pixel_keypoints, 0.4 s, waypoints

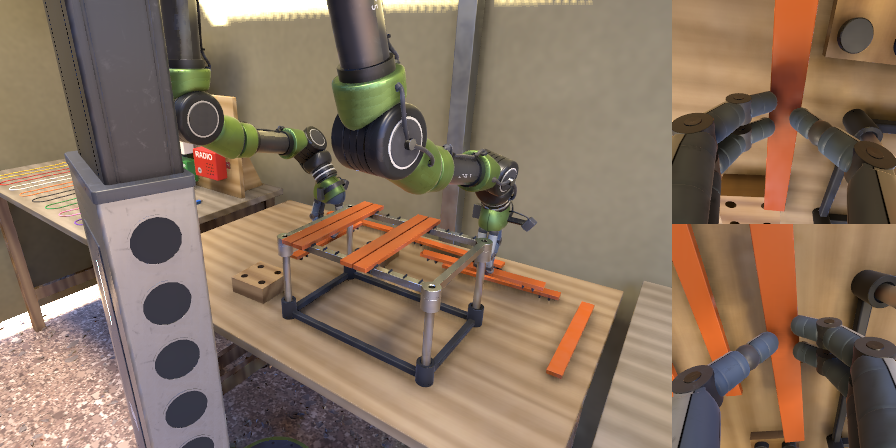R 338 88 991, -1 93 36, -58 29 -76, 10, tips 0 -13 144, 12 14 146, -12 14 146. L -18 21 1187, -1 92 39, 79 25 -56, 10, tips 0 13 144, 12 -14 146, -12 -14 146. Base. Camera 557, -1 -92 -38

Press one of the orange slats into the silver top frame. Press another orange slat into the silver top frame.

R656387461645467464645471468t500511495i500490496m500491496 L491391430494462434488460430t500489495i500510496m500509496 B500500500
